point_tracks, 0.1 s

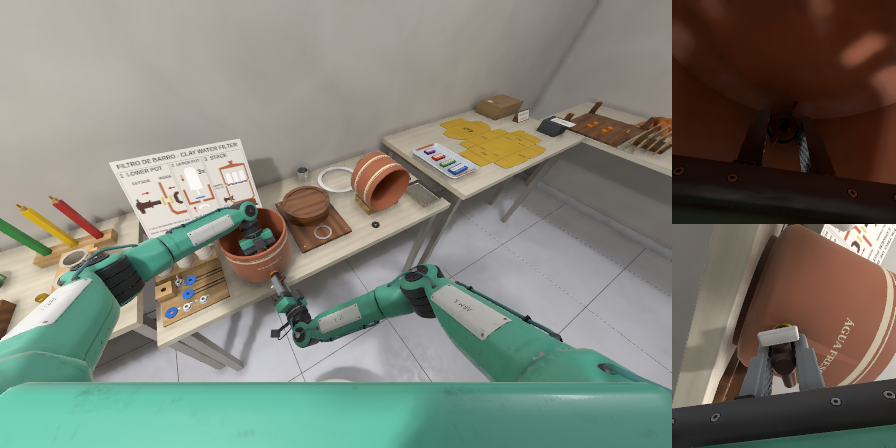R -203 197 783, -57 -62 54, -45 -32 -84, 21. L -246 147 818, 32 89 31, 81 -43 39, 28. Base. Head 0 48. Camera 769, 0 -67 -75
0: (293.2, 307.7, 0.718)
1: (280.8, 280.0, 0.800)
2: (273.1, 278.8, 0.766)
10: (253.4, 234.4, 0.780)
11: (273.6, 260.0, 0.827)
12: (261.4, 266.6, 0.809)
base: (0.000, 0.000, 0.000)
head: (0.000, 0.838)

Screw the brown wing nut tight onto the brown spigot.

0: (293.1, 307.4, 0.719)
1: (278.9, 279.5, 0.792)
2: (275.1, 278.9, 0.775)
10: (253.8, 235.1, 0.779)
11: (270.6, 262.6, 0.820)
12: (265.5, 265.4, 0.812)
